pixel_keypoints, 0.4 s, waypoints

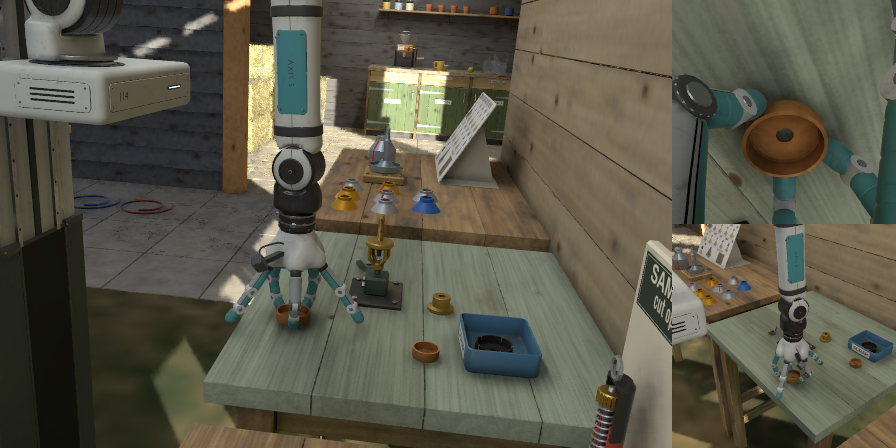R -72 149 1075, -6 95 30, -8 -30 95, 52, tips 0 -33 146, 102 -33 139, 20 28 146, -20 28 146, -106 -34 135. Base. Camera 483, 6 -95 -30

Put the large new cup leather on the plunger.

R462482488460594495459574482t500507497i499501500m496495498r504495498l510503507 B500500500
